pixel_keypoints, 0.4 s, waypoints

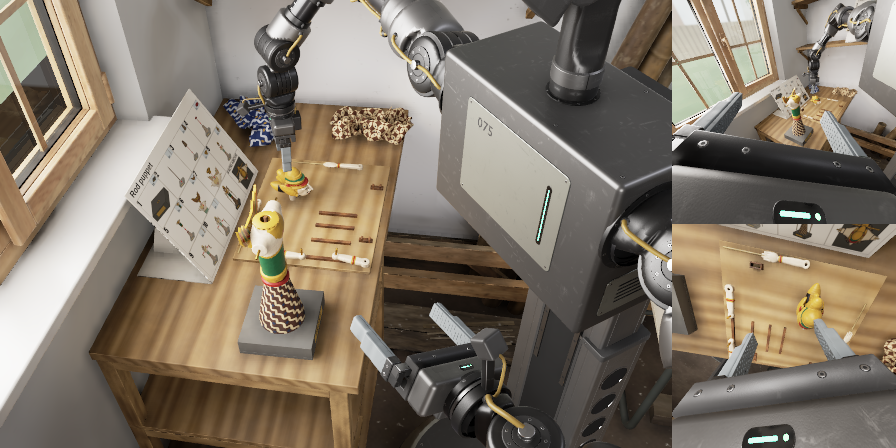R -125 -164 1630, 1 75 66, -22 -64 73, 80. L 78 115 797, -50 -53 69, 83 -5 56, 110. Base. Camera 1941, -5 -72 -69

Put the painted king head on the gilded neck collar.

R450363562448438565457400560 L628750500 B500500500
